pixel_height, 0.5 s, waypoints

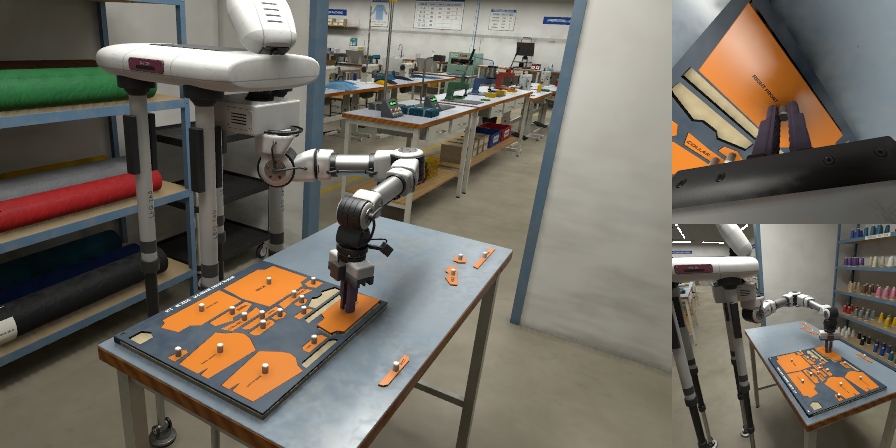R 59 582 1025, -1 100 -1, 56 0 -83, 11. Base. Camera 622, 2 35 94, 100 -6 0

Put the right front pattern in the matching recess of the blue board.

R347305037500501500489 B500500500
